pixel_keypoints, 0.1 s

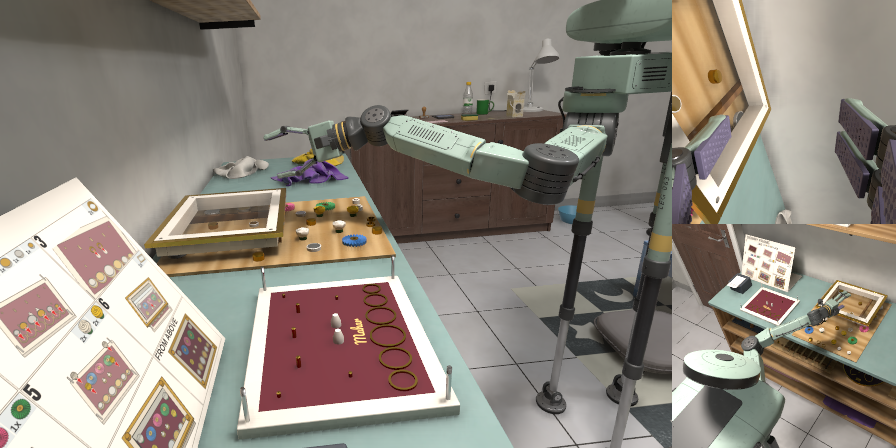R -138 -162 1026, -95 24 21, -28 -95 -17, 80. Base. Camera 383, -5 -94 -35

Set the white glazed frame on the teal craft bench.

R485379494451443495430388489
